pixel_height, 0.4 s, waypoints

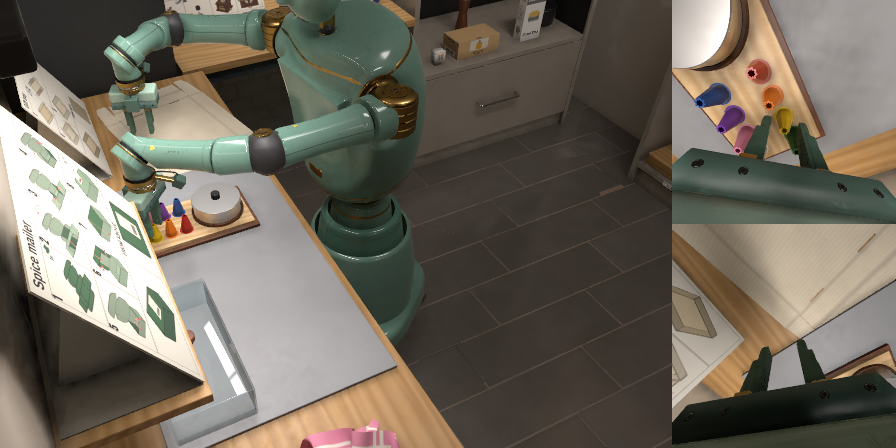R -505 943 1417, 0 100 1, 100 0 8, 36. L -429 1015 1121, 0 100 0, -23 0 -97, 35. Base. Camera 1084, 0 67 74, 100 0 0

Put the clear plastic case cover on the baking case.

R141128142500501500500 L151221106502492507513 B500499500
